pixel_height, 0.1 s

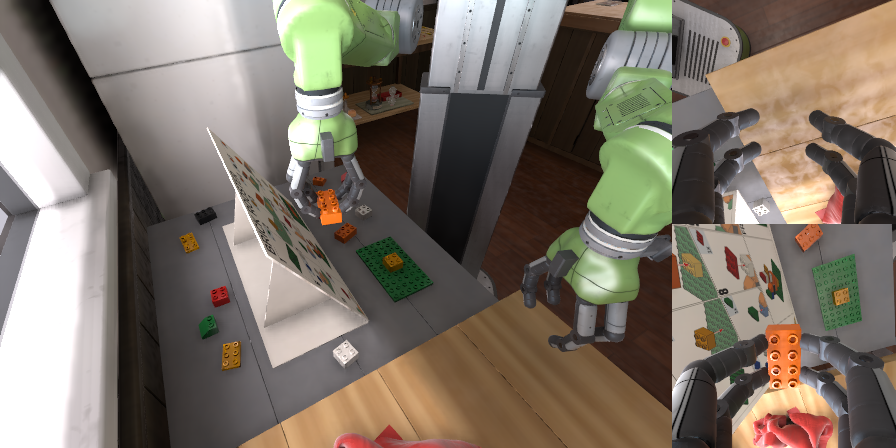R -30 321 419, -1 100 0, 98 0 18, 25, tips 18 -20 145, 18 21 145, -18 21 145, -18 -20 146. L 286 418 259, 0 100 0, 11 0 -99, 46, tips 18 31 146, 18 -31 147, -18 -31 147, -18 30 147. Base. Camera 559, -3 66 75, 100 5 0

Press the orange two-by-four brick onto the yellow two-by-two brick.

R354217194500491499485t500528486i500460478m500460478r500539477 L555316141t500500500i500499500m500500500r500500500 B500500500
